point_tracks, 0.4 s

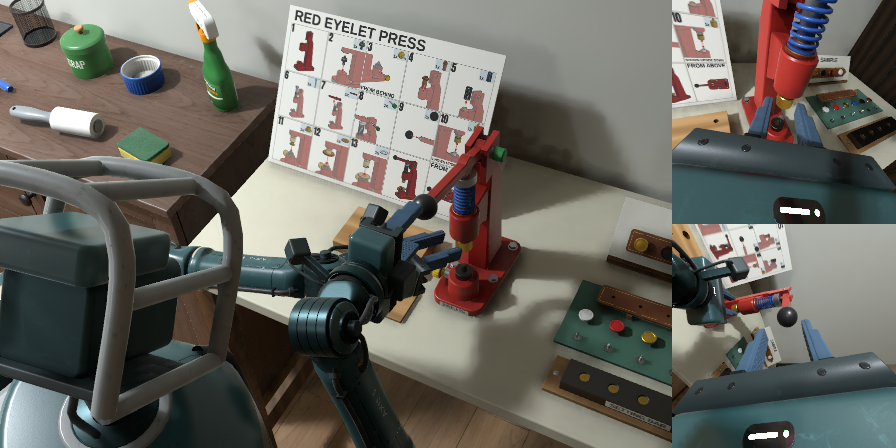R 91 8 1029, 50 -48 72, 3 -82 -57, 48. L 163 34 1250, 84 -21 50, 52 58 -63, 31. Base. Camera 1877, -10 -69 -72
0: (362.9, 281.4, 0.942)
1: (406.5, 251.4, 1.048)
2: (411.1, 206.4, 1.009)
10: (378.6, 264.6, 1.190)
11: (454.3, 255.7, 1.234)
12: (433.7, 235.4, 1.266)
base: (0.000, 0.000, 0.000)

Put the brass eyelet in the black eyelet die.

0: (405.5, 303.2, 0.950)
1: (455.5, 271.3, 1.048)
2: (420.7, 230.8, 1.041)
10: (324.9, 296.1, 1.212)
11: (391.6, 283.6, 1.278)
12: (371.6, 268.6, 1.304)
